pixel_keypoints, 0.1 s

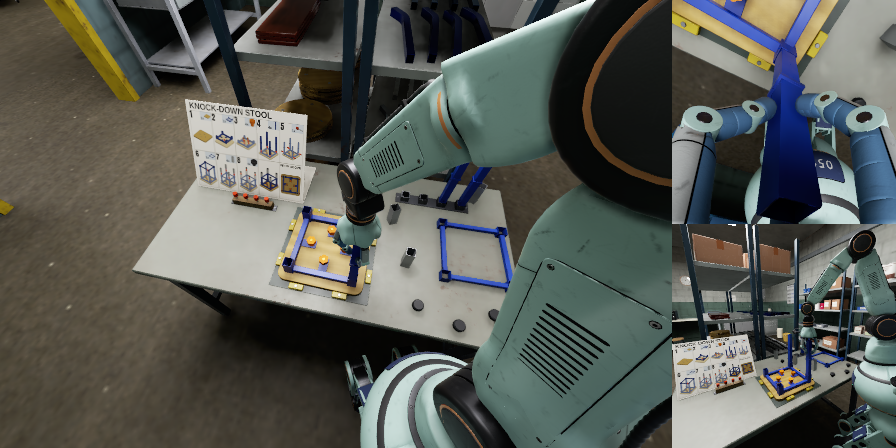R 50 69 619, 1 58 81, 97 19 -14, 21, tips 0 -15 145, 17 9 146, -18 10 146. Base. Camera 783, 0 -55 -84

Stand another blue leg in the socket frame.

R522496498510536499529542497t500496500i504502500m497503500 B500500500
